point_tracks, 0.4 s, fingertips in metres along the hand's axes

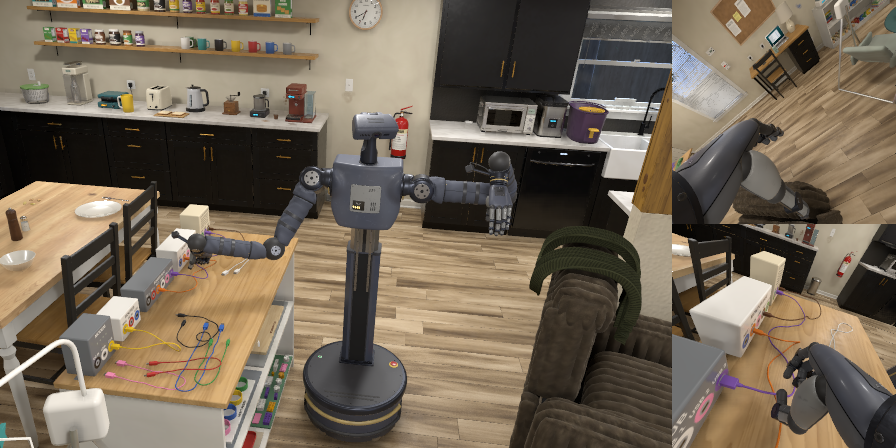R -613 183 2217, -38 80 46, 24 -39 89, 8, tips 18 30 107, 18 63 108, 6 43 74, -10 40 66, -21 39 59. L 535 2 1782, -4 91 42, 12 -41 90, 96, tips 15 12 123, 21 -106 124, 4 -106 125, -13 -107 122, -28 -104 102. Base. Camera 1198, 4 -91 -42
0: (199.9, 243.6, 2.162)
1: (191.1, 267.0, 2.204)
2: (194.2, 264.0, 2.229)
3 thumb: (0.018, 0.030, 0.107)
4 index: (0.018, 0.063, 0.108)
5 middle: (0.006, 0.043, 0.074)
6 ring: (-0.010, 0.040, 0.066)
7 little: (-0.021, 0.039, 0.059)
10: (495.4, 191.2, 1.732)
11: (487.2, 217.0, 1.835)
12: (492.2, 230.7, 1.730)
13 thumb: (0.015, 0.012, 0.123)
14 index: (0.021, -0.106, 0.124)
15 middle: (0.004, -0.106, 0.125)
16 ring: (-0.013, -0.107, 0.122)
17 little: (-0.028, -0.104, 0.102)
base: (0.000, 0.000, 0.000)

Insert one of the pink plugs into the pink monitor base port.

0: (199.8, 243.7, 2.161)
1: (191.0, 267.1, 2.204)
2: (194.2, 264.0, 2.229)
4 index: (0.017, 0.063, 0.108)
5 middle: (0.006, 0.044, 0.075)
6 ring: (-0.010, 0.040, 0.065)
10: (495.4, 191.4, 1.732)
11: (487.2, 217.1, 1.834)
12: (492.2, 230.9, 1.729)
base: (0.092, 0.000, 0.001)
